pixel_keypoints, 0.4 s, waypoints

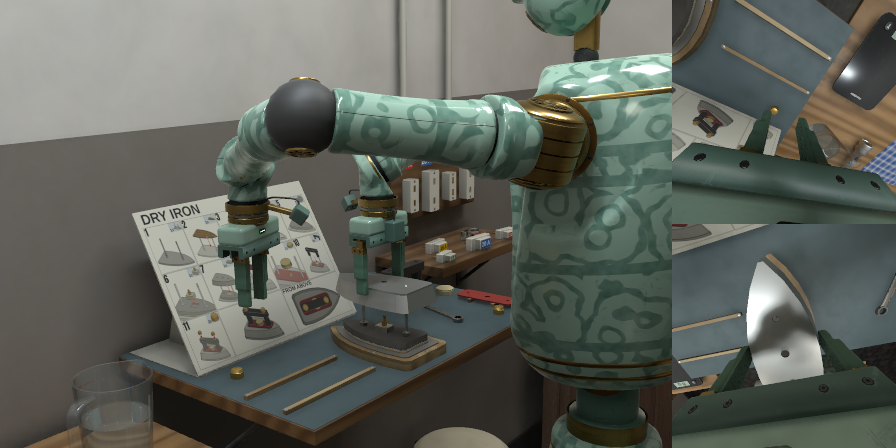R 79 102 1441, 4 98 19, 65 -17 74, 92. L -133 113 1292, 3 98 21, -44 20 -88, 36. Base. Camera 525, -3 -98 -21

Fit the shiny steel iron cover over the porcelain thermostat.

R541527507526636509561614505 B500500500
